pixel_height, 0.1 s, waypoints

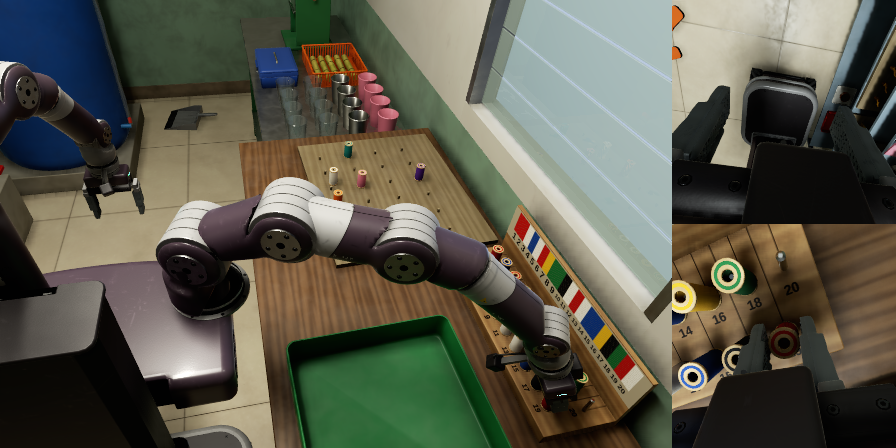R 437 794 407, 41 91 0, 1 0 -100, 30. L -513 807 887, 0 100 0, 98 0 21, 94. Base. Camera 862, 3 68 73, 100 -5 0

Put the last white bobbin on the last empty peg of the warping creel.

R556392079500499498500 L119209055500500500500 B500500500
